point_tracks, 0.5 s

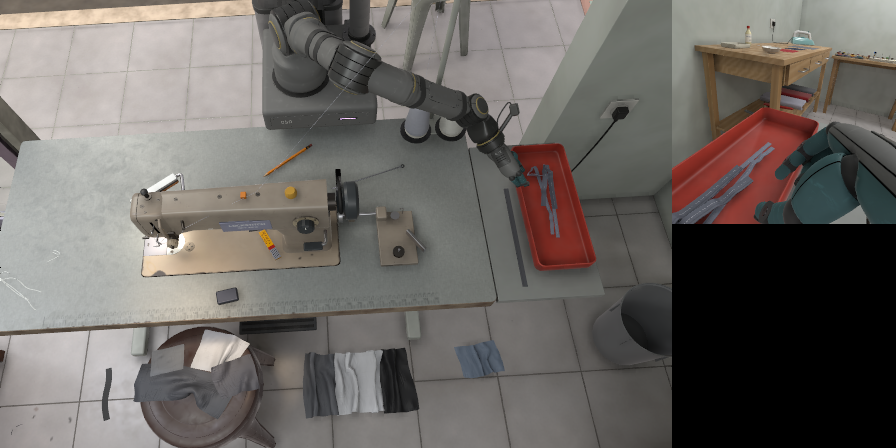R 450 -115 1264, 66 29 69, 12 87 -47, 15, tips 13 20 105, 13 58 105, 5 37 62. Base. Camera 1942, -2 -42 -91
0: (500.4, 156.5, 1.181)
1: (520.6, 169.1, 1.273)
2: (524.8, 181.3, 1.256)
3: (0.013, 0.020, 0.105)
4: (0.013, 0.058, 0.105)
5: (0.005, 0.037, 0.062)
base: (0.000, 0.000, 0.000)

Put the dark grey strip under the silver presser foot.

0: (476.8, 171.4, 1.209)
1: (502.7, 182.0, 1.292)
2: (505.3, 194.4, 1.277)
4: (0.013, 0.059, 0.105)
5: (0.005, 0.037, 0.063)
